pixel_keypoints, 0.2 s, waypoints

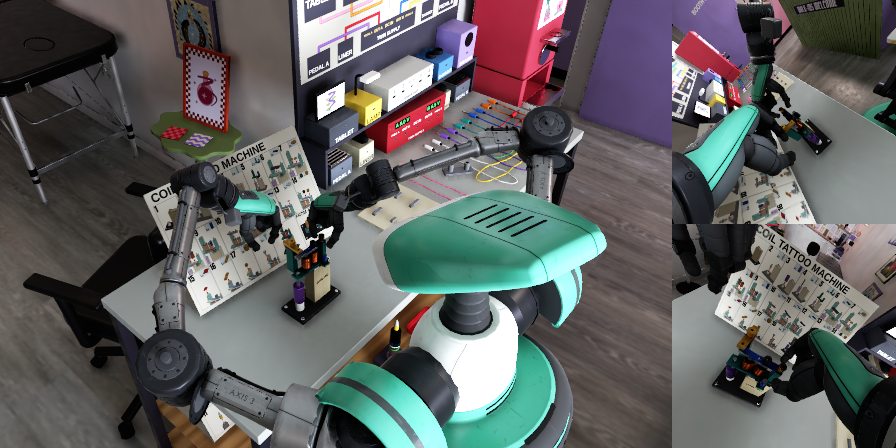R -30 30 1323, -16 82 55, -76 -46 46, 15, tips 15 25 125, 15 69 126, 7 42 71, -10 39 63, -21 39 58. L -144 35 1203, 3 75 67, -82 39 -41, 9, tips 15 -30 124, 15 -64 126, 7 -44 74, -10 -40 66, -21 -39 59. Base. Camera 1950, 0 -76 -65

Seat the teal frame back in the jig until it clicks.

R493439490493515489478502492t500500500i500500499m499501502r500500502l500500500 L420455500422528501433521499t500499500i500500500m500500500r500500500l500500500 B500500500
